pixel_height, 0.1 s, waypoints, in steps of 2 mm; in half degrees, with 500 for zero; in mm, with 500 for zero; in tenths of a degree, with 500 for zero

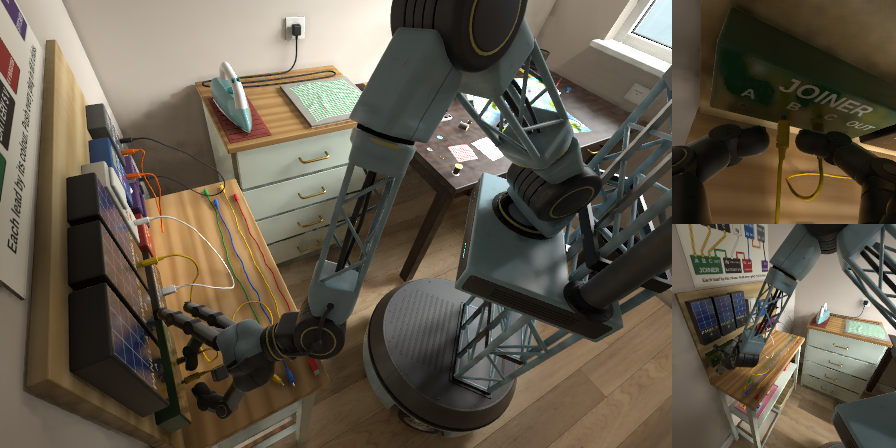R -197 662 186, -81 56 -16, -43 -40 81, 23, tips 0 -25 158, 30 124 157, 0 21 160, -30 125 156. Base. Camera 1519, 8 75 66, 99 -10 0

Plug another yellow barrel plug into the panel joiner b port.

R192376429500500500497t500502500i500501500m500499500r500500500 B500500500
